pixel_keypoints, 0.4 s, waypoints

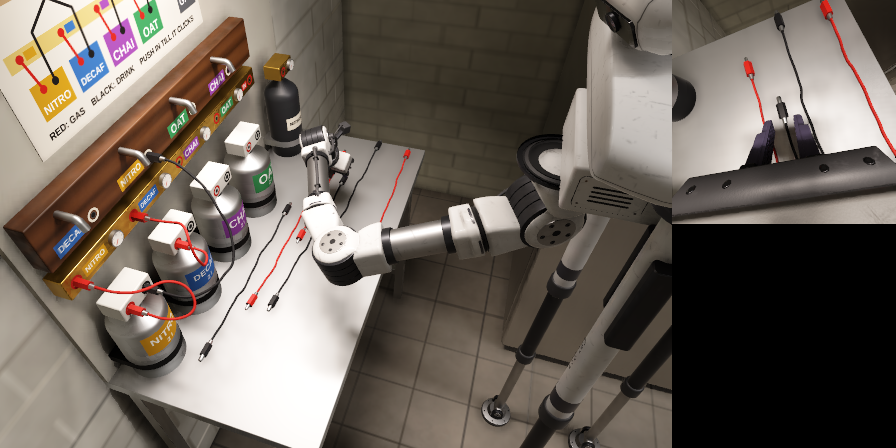R 9 -146 1400, 26 22 94, 90 30 -32, 28. Base. Camera 987, -4 -69 -73

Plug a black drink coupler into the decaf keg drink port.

R496412540498429537513435539 B500500500
